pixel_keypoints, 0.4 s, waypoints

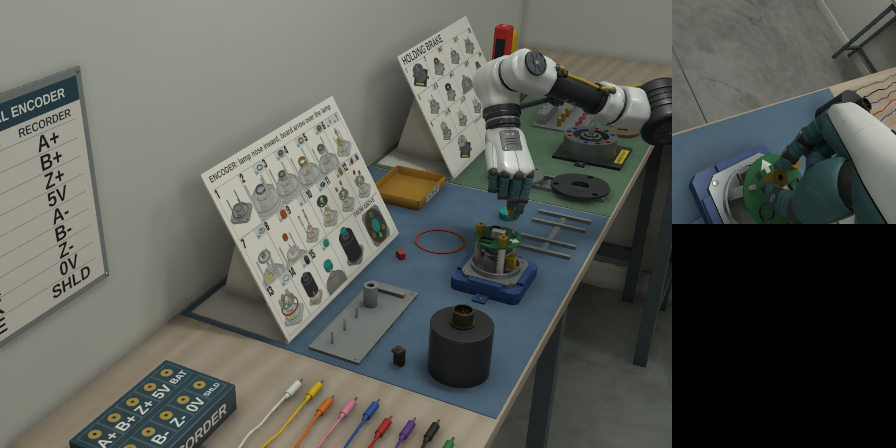R 309 -28 1477, 0 89 46, 11 46 -88, 4, tips 15 34 124, 16 60 125, 6 45 63, -10 42 56, -22 42 51. Base. Camera 797, 0 -89 -46

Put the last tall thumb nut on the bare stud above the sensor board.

R683387506675478504679485508t501512496i502488496m500499500r500500500l501499500 B500500500
